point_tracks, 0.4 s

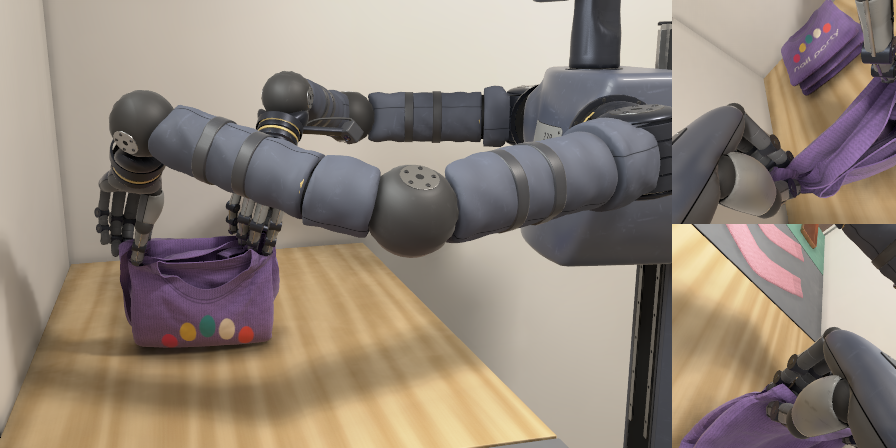R -98 26 1045, -24 95 17, 4 19 -98, 2, tips 15 34 125, 22 52 126, 3 50 127, -12 47 122, -28 49 109. L -258 34 1014, -18 93 32, 24 36 -90, 2, tips 13 -33 124, 21 -49 125, 2 -49 126, -13 -47 122, -28 -49 109. Base. Camera 1226, -2 -97 -23
0: (282.9, 156.0, 1.024)
1: (262.5, 240.7, 1.056)
2: (261.7, 244.1, 1.034)
3: (0.015, 0.034, 0.125)
4: (0.022, 0.052, 0.126)
5: (0.003, 0.050, 0.127)
6: (-0.012, 0.047, 0.122)
7: (-0.028, 0.049, 0.109)
10: (147.1, 161.6, 0.975)
11: (137.7, 252.4, 1.004)
12: (137.5, 246.0, 1.024)
13: (0.013, -0.033, 0.124)
14: (0.021, -0.049, 0.125)
15: (0.002, -0.049, 0.126)
16: (-0.013, -0.047, 0.122)
17: (-0.028, -0.049, 0.109)
base: (0.000, 0.000, 0.000)

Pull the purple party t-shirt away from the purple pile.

0: (286.2, 172.9, 1.008)
1: (264.9, 258.4, 1.038)
2: (264.2, 262.0, 1.019)
3: (0.017, 0.053, 0.119)
4: (0.021, 0.042, 0.122)
5: (0.004, 0.042, 0.123)
6: (-0.012, 0.048, 0.122)
10: (147.4, 180.0, 0.958)
11: (138.1, 271.3, 0.989)
12: (137.9, 264.8, 1.007)
13: (0.019, -0.068, 0.109)
14: (0.019, -0.029, 0.116)
15: (0.005, -0.039, 0.120)
